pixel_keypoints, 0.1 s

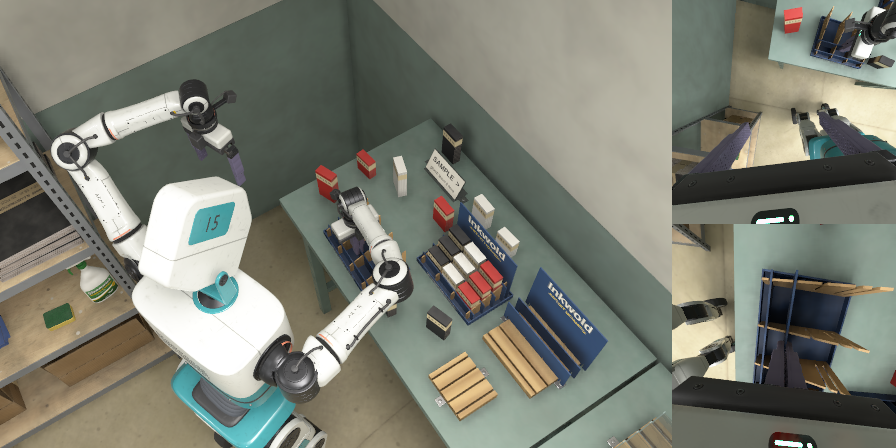R 66 74 1928, 8 53 85, 87 -45 19, 2. L -295 -147 1664, 8 53 84, 78 50 -39, 128. Base. Camera 1716, -8 -53 -84

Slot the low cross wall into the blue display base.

R519504500516540500526532501 L374369500 B500500500
